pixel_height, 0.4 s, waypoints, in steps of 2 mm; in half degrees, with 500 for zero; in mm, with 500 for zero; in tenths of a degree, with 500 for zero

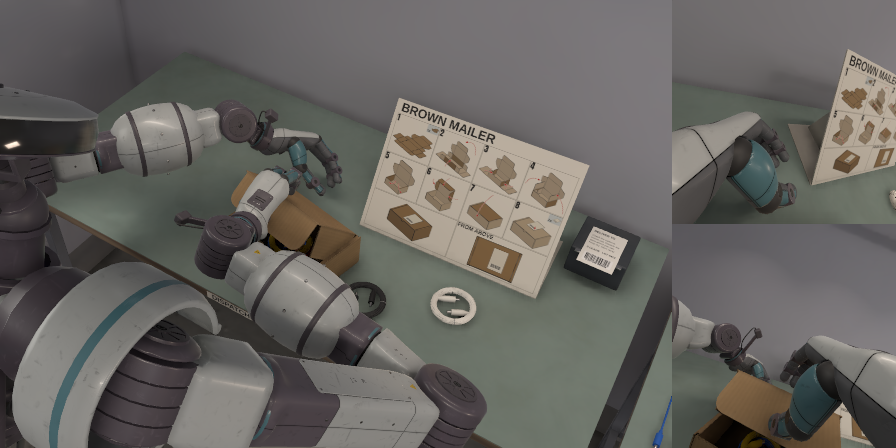R -88 1057 1076, 12 79 60, 52 -57 63, 56, tips 22 19 153, 30 96 154, 6 96 155. L 20 1178 1266, 57 63 -53, -54 -20 -82, 37, tips 21 -29 153, 29 -87 154, 6 -87 154. Base. Camera 2053, 3 72 69, 100 -3 0

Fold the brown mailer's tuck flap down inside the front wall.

R272201497500500500501t499500500m500499500 L338192433500507503501t500501500i500500500 B500500500
